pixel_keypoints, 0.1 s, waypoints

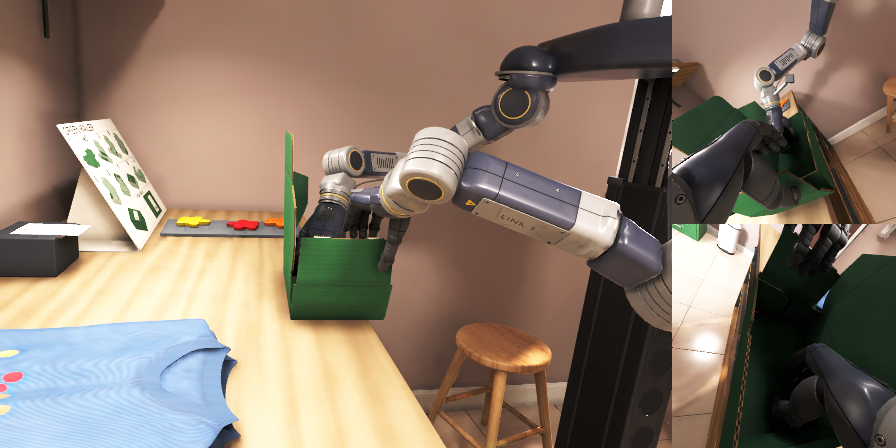R -17 101 929, -7 97 25, -29 22 -93, 26, tips 15 26 124, 21 68 125, 4 67 125, -12 68 121, -27 70 109. L 65 38 752, -17 82 54, 23 57 -79, 63, tips 13 -9 124, 21 -87 125, 4 -87 125, -13 -87 122, -28 -89 109. Base. Camera 331, 7 -97 -23

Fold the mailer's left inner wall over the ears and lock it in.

R495497503495577509488591504t500499501i501503501m500500501r500501500l500500500 L547424564542542544527508542t501498500i500500500m500500500r500500500l500500501 B500500499
